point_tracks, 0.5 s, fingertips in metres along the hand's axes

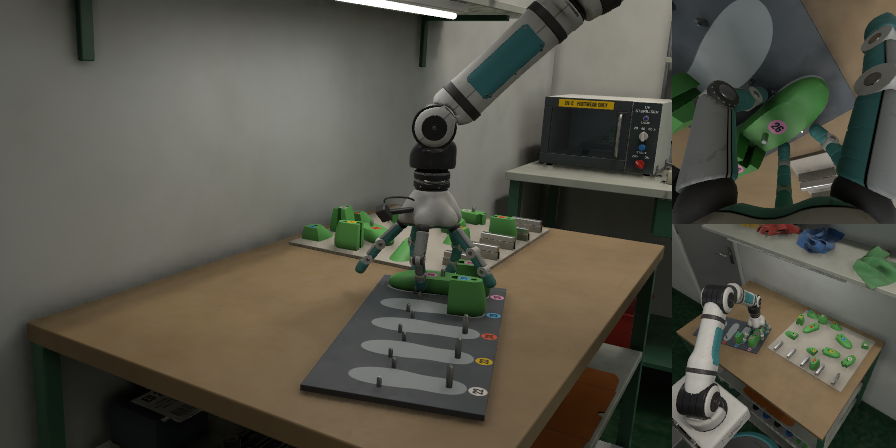R 156 87 1171, -1 98 21, 35 -19 92, 72, tips 0 -44 147, 108 -35 133, 25 35 146, -26 37 147, -109 -35 132. Base. Camera 385, 3 -97 -23
0: (429.6, 204.9, 1.146)
1: (420.1, 281.6, 1.129)
2: (432.7, 267.6, 1.213)
3 thumb: (0.000, -0.044, 0.147)
4 index: (0.108, -0.035, 0.133)
5 middle: (0.025, 0.035, 0.146)
6 ring: (-0.026, 0.037, 0.147)
7 little: (-0.109, -0.035, 0.132)
base: (0.000, 0.000, 0.000)

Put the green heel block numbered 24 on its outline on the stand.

0: (440.8, 161.6, 1.160)
1: (437.2, 237.0, 1.142)
2: (437.9, 225.6, 1.229)
3 thumb: (0.000, -0.043, 0.147)
4 index: (0.113, -0.036, 0.129)
5 middle: (0.025, 0.034, 0.146)
6 ring: (-0.025, 0.035, 0.147)
7 little: (-0.113, -0.036, 0.130)
